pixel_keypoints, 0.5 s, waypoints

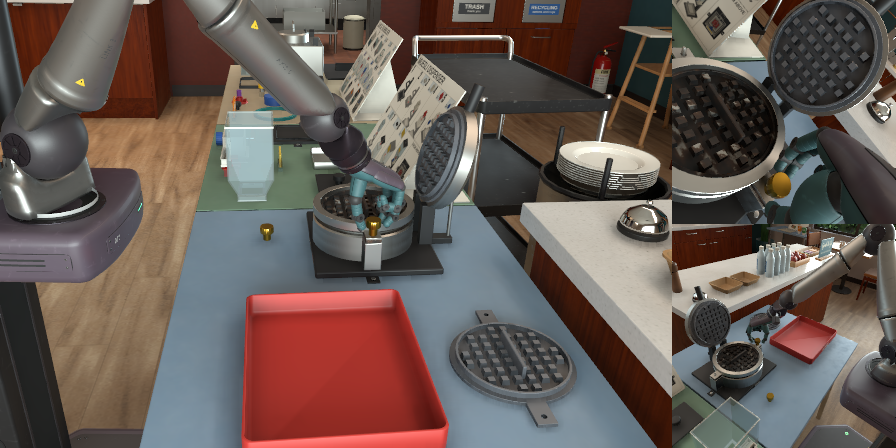R 67 -6 1099, -3 90 43, 86 -20 47, 33, tips 15 23 124, 24 71 126, 6 71 125, -10 40 66, -21 38 59. Base. Camera 581, 2 -90 -44

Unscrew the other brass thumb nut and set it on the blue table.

R540397500520490513552493487t500500500i500501500m500501500r500500499l500500500 B500500500
